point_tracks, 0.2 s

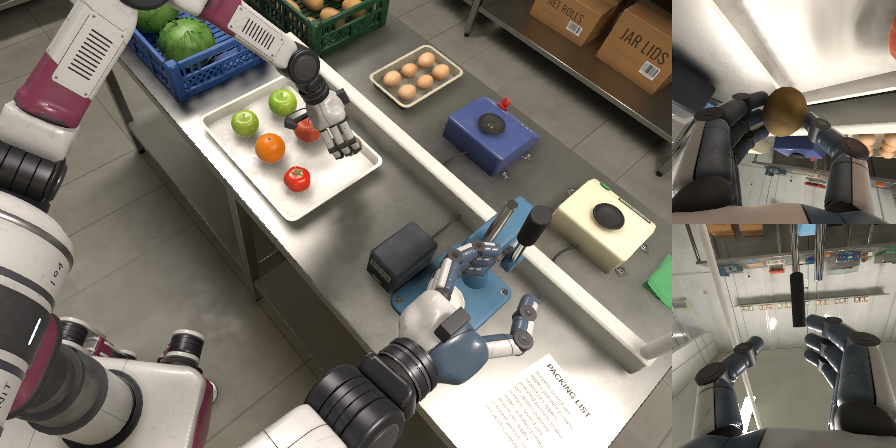R 191 68 539, 75 -47 46, -64 -68 36, 48, tips 0 -33 145, 23 32 146, 0 32 146, -23 32 146. L 25 -190 1088, 44 53 73, -11 -77 62, 41, tips 0 29 145, 23 -26 146, 0 -30 147, -23 -24 145. Camera 1833, 7 -52 -85
0: (432.8, 344.5, 0.483)
1: (525.2, 305.0, 0.527)
2: (479.7, 262.0, 0.551)
3: (0.000, -0.033, 0.145)
4: (0.023, 0.032, 0.146)
5: (0.000, 0.032, 0.146)
6: (-0.023, 0.032, 0.146)
10: (322.2, 103.4, 1.001)
11: (344.3, 131.9, 1.107)
12: (347.5, 149.4, 1.070)
13: (0.000, 0.029, 0.145)
14: (0.023, -0.026, 0.146)
15: (0.000, -0.030, 0.147)
16: (-0.023, -0.024, 0.145)

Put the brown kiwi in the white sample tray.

0: (432.9, 344.6, 0.483)
1: (525.5, 305.3, 0.527)
2: (479.5, 261.9, 0.551)
3: (0.000, -0.034, 0.145)
4: (0.023, 0.033, 0.146)
10: (318.4, 96.1, 1.024)
11: (340.8, 126.5, 1.126)
12: (343.1, 139.4, 1.097)
13: (0.000, 0.017, 0.141)
14: (0.023, -0.021, 0.145)
15: (0.000, -0.019, 0.145)
16: (-0.023, -0.022, 0.145)
